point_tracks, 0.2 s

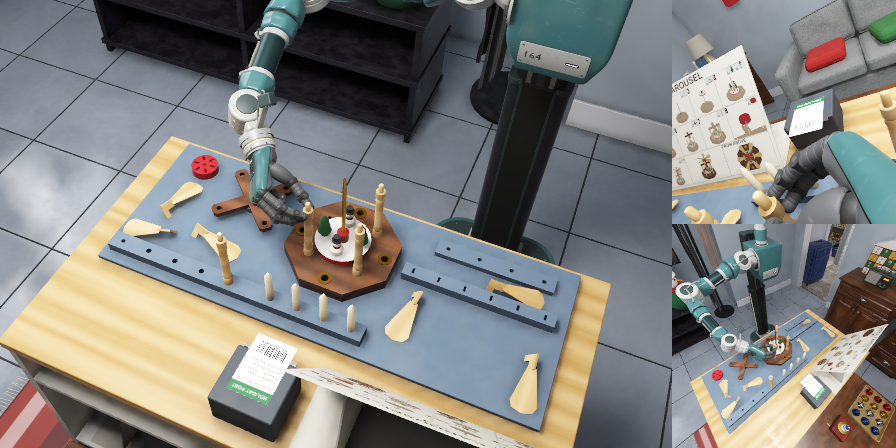R -59 -25 1283, 80 60 7, -49 71 -51, 11, tips 14 35 124, 24 62 126, 6 59 125, -10 42 56, -22 41 51. Base. Camera 1948, 1 -63 -78
0: (249.3, 169.2, 1.274)
1: (306.6, 203.2, 1.291)
2: (298.1, 215.0, 1.275)
3: (0.014, 0.035, 0.124)
4: (0.024, 0.062, 0.126)
5: (0.006, 0.059, 0.125)
6: (-0.010, 0.042, 0.056)
7: (-0.022, 0.041, 0.051)
base: (0.000, 0.000, 0.000)

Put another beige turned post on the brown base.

0: (249.5, 171.6, 1.278)
1: (305.1, 207.5, 1.292)
2: (299.5, 215.2, 1.282)
3: (0.017, 0.054, 0.117)
4: (0.022, 0.050, 0.122)
5: (0.006, 0.051, 0.121)
7: (-0.021, 0.041, 0.051)
